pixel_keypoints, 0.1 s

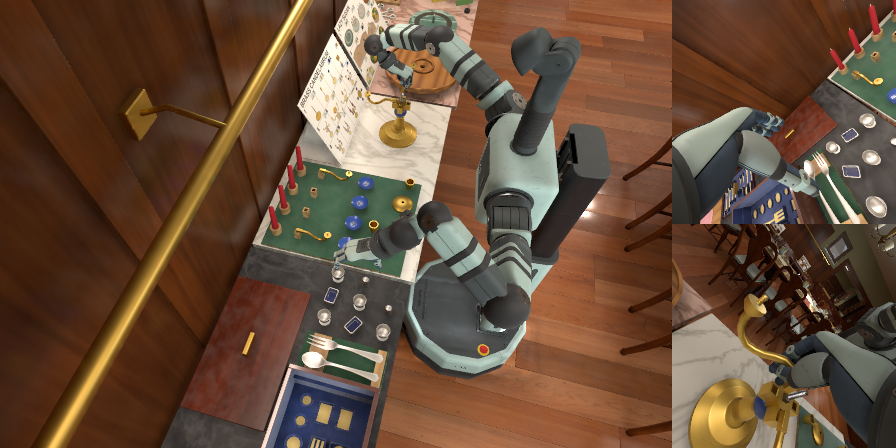R 258 -506 1720, 18 60 78, 92 18 -36, 0, tips 12 43 102, 19 39 104, 4 31 100, -9 36 47. L 56 93 1129, 2 56 83, 98 14 -12, 81, tips 13 10 103, 18 -89 104, 3 -89 105, -11 -90 102. Base. Camera 1344, -2 -56 -83

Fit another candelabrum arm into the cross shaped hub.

R566257506566299506571299506t504521488i495486492m499494496r500500500 L523516499542561500502551500 B500500500
